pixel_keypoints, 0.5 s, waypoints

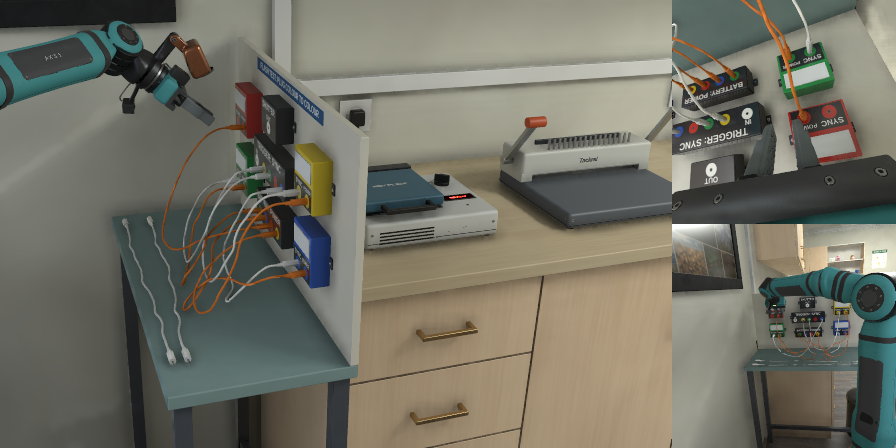R -263 -218 1768, 72 54 44, -24 -40 89, 21. Base. Camera 797, 3 -92 -40

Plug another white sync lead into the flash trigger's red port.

R272355441311430410323419412 B500500500
